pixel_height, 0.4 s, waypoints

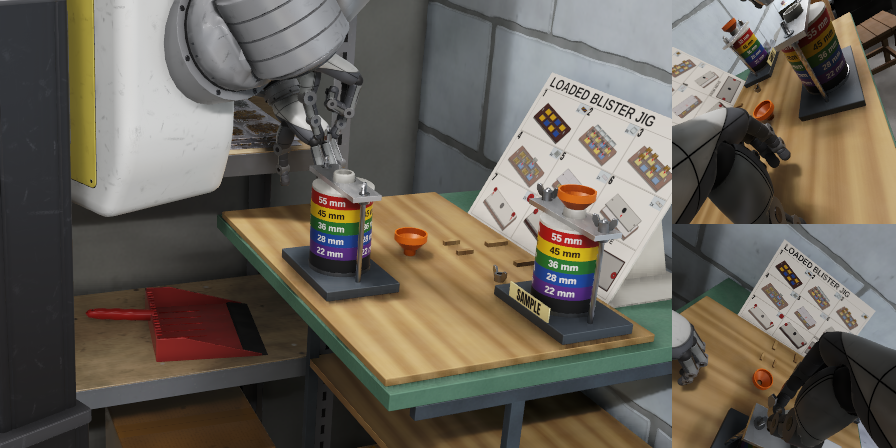R 14 458 1662, 0 100 0, 95 0 31, 3, tips 16 36 134, 17 61 135, 7 48 68, -12 47 60. L -24 600 1823, 0 100 0, -81 0 59, 64, tips 12 -11 134, 25 -91 136, 7 -91 135, -11 -92 131. Base. Camera 685, 2 34 94, 100 -6 0

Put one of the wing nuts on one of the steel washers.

R328131225500510500497t501516495i503485494m500499500r500499500 L301183085500500500501t500500500i500500500m500500500r500499500 B500500500
